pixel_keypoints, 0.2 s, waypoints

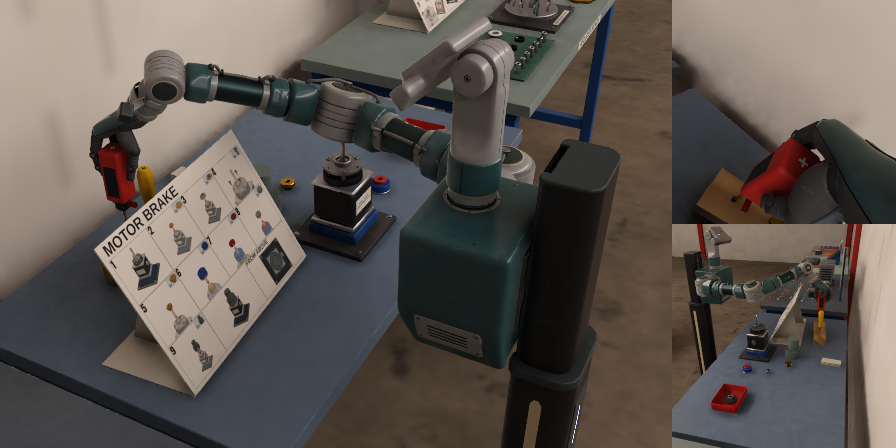R -403 -100 1568, -3 84 54, -95 -20 26, 35, tips 19 20 125, 23 71 126, 6 70 125, -10 43 56, -22 41 51. Base. Camera 1803, -2 -82 -57

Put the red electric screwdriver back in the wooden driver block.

R277333502293424503274418501t502544481i498476492m499480491r500500500l501499501 B500500500
